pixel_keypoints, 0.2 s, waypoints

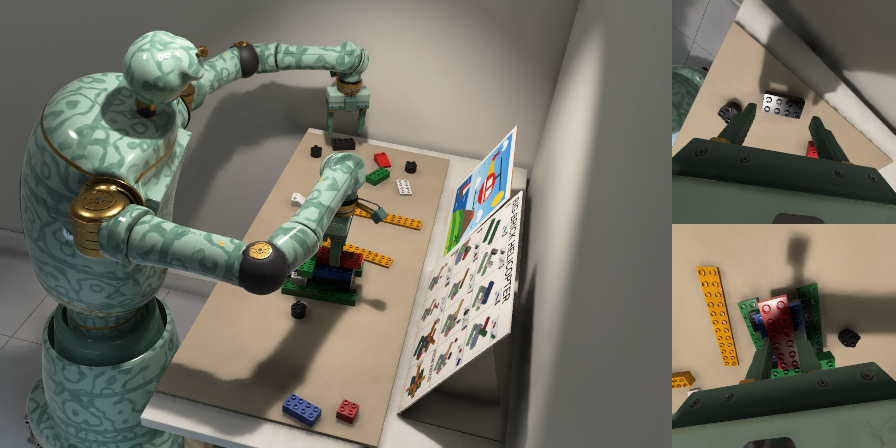R 1 65 1567, -6 80 60, -18 58 -79, 30. L 25 -263 2038, -7 80 60, 98 -7 20, 74. Base. Camera 1084, 7 -80 -60

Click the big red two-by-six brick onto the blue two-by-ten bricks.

R503478501501541493498550508 L511299500
